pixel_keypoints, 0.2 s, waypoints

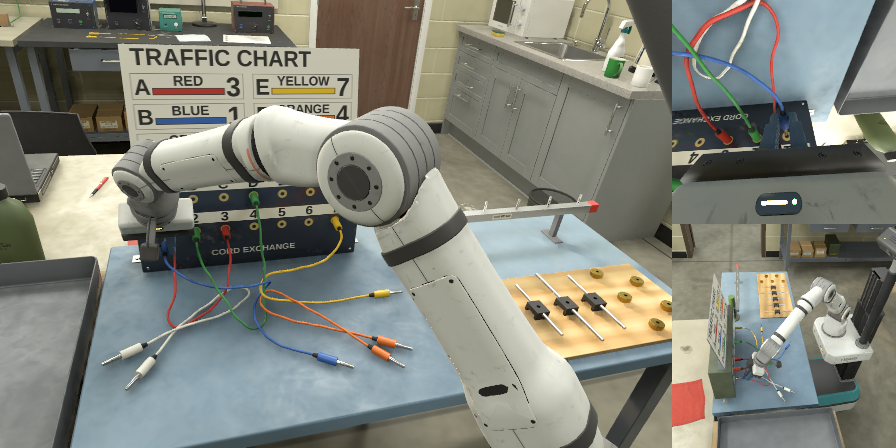R -307 42 859, -19 52 84, -96 8 -26, 13. Base. Camera 1464, 8 -85 -52

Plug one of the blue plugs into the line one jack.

R320478505334531502323533506 B500500500
